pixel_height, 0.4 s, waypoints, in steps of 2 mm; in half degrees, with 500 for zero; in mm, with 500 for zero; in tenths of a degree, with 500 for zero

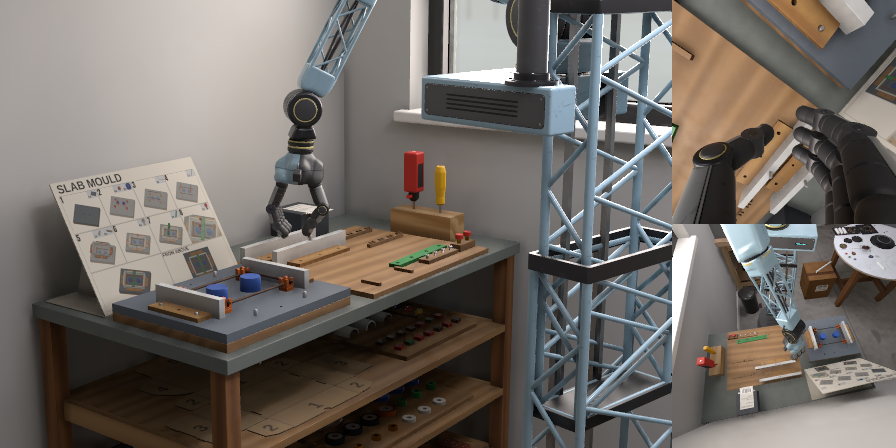R -95 567 2401, -6 100 -1, -100 -6 8, 25, tips 0 -26 176, 30 24 178, 0 23 178, -30 24 178. Base. Camera 1543, 0 23 97, 100 1 0

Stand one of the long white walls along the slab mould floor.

R305218487501551499499t500500500i500500500m500500500r500500500 B500500500
